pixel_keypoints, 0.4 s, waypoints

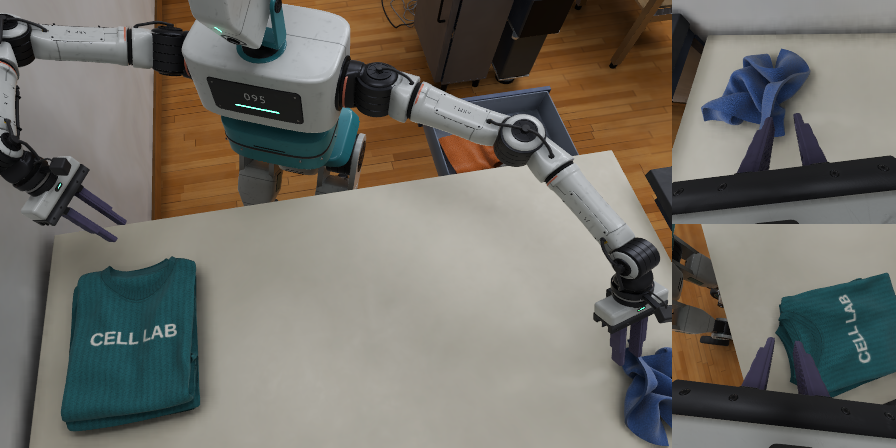R -468 10 995, 42 52 74, -27 86 -44, 30. L 608 271 986, 27 81 52, -92 38 -12, 32. Base. Camera 1871, -2 -46 -89

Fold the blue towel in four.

R231458500 L788599518778674505802662500 B500500500
